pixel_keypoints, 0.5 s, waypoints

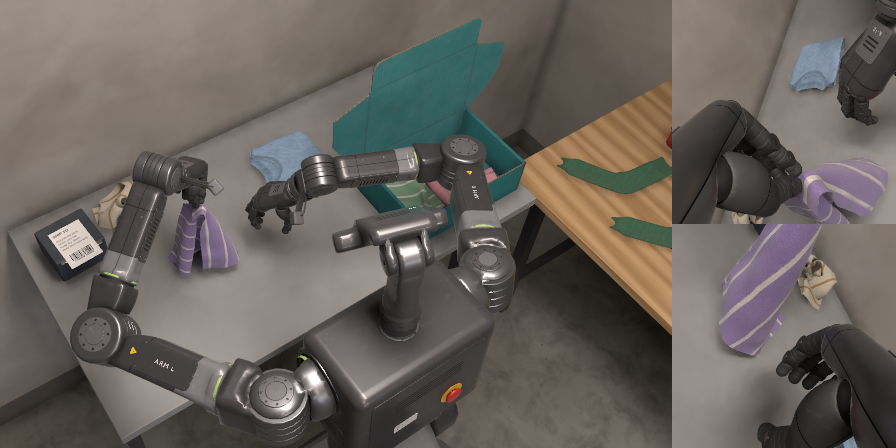R -145 4 1800, -3 60 80, -96 -23 13, 47, tips 15 16 124, 21 78 125, 4 78 125, -12 79 121, -27 81 109. L -286 -52 1657, -4 60 80, -26 77 -59, 0, tips 15 -36 125, 22 -49 125, 4 -48 126, -13 -47 121, -27 -49 109. Base. Camera 1560, 3 -60 -80

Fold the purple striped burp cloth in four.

R433456497450514495421498499t500500500i500500500m500499500r500500500l500500500 L352392515357455514360444514t507453471i496526485m501515491r500500500l500500500 B500500500
